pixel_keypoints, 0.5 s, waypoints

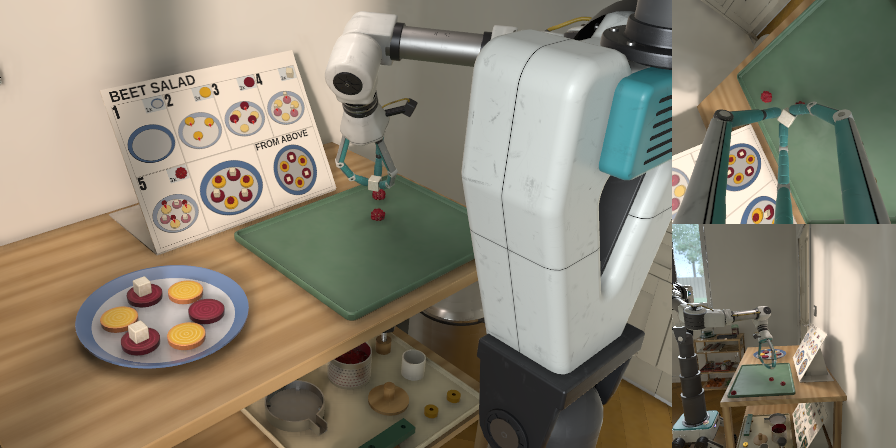R 75 -85 1363, 17 55 82, -34 81 -48, 16, tips 0 -11 198, 15 7 199, -15 7 199. Base. Camera 686, 2 -87 -49

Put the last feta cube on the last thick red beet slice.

R488405422487461427488477430t500505498i485496495m514495496 B500500500
